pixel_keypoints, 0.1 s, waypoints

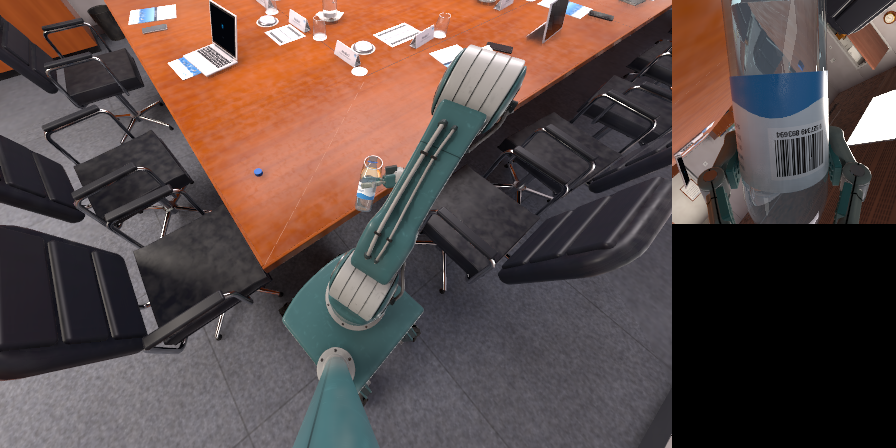R 93 -132 730, -96 10 25, -19 40 -90, 48. Camera 713, 0 -45 -89

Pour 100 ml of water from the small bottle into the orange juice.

R579435524541440514541441523
